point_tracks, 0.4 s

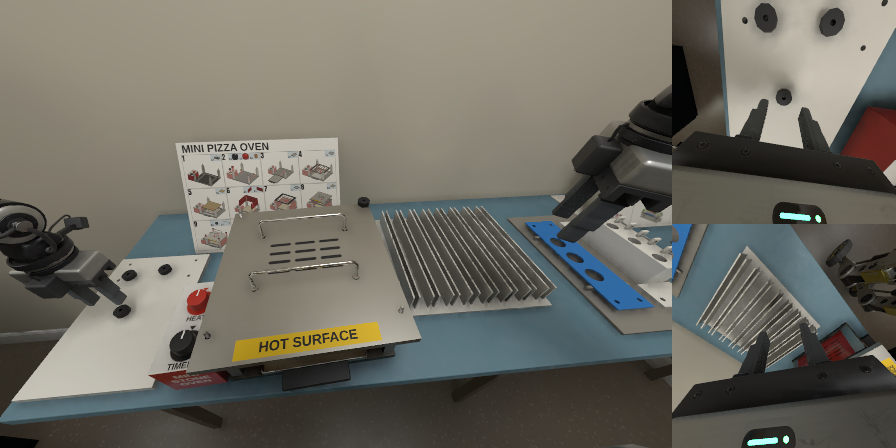R 337 -5 325, -1 68 73, -46 65 -61, 43. L -469 150 454, 0 74 67, 100 -3 3, 43. Base. Head -8 42. Camera 1346, 0 -74 -67
0: (654.0, 141.5, 0.238)
1: (563.6, 206.7, 0.345)
2: (571.2, 234.6, 0.306)
10: (54.0, 260.0, 0.374)
11: (119.8, 296.6, 0.455)
12: (87.5, 297.7, 0.453)
base: (0.000, 0.000, 0.000)
head: (-0.140, 0.733)

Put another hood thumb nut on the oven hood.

0: (653.8, 141.4, 0.238)
1: (563.5, 206.7, 0.345)
2: (571.0, 234.5, 0.306)
10: (72.5, 273.5, 0.400)
11: (131.6, 305.8, 0.481)
12: (101.1, 306.9, 0.479)
head: (-0.138, 0.730)
